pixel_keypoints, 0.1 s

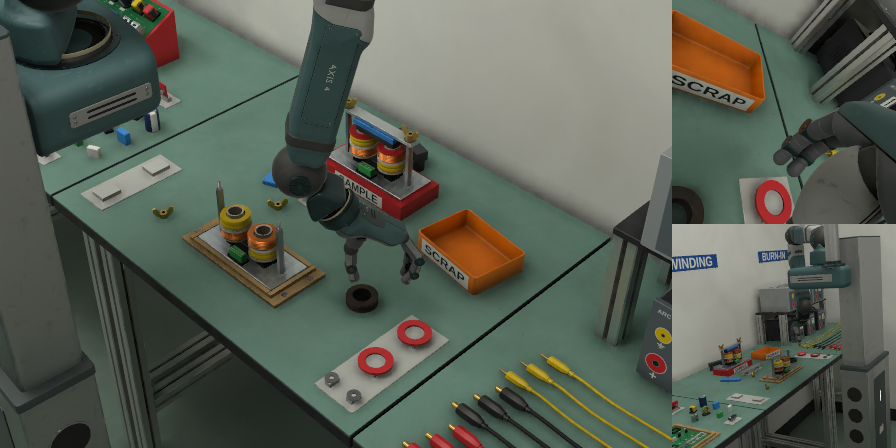R 67 74 1566, 2 78 63, 100 -3 1, 61, tips 15 8 124, 24 85 126, 6 85 126. Base. Camera 1136, -1 -78 -62

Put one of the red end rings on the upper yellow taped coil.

R563514500532605501589605499t500500500i500500500 B500500500
